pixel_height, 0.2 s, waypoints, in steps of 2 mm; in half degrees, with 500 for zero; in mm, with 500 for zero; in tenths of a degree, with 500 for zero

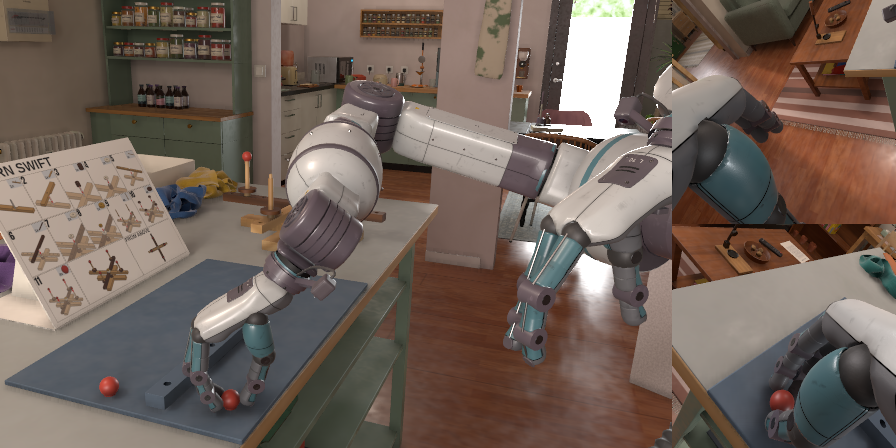R -129 450 713, -1 100 0, -100 -1 -8, 20, tips 22 37 153, 34 77 155, 9 77 155. L 235 242 515, 0 100 0, 90 0 44, 119, tips 21 14 152, 30 -130 154, 6 -130 154. Base. Camera 1331, 1 28 96, 100 -3 0

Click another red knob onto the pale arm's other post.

R230392440500500500495t500502500i500495500m500498500 L581321545 B500500500
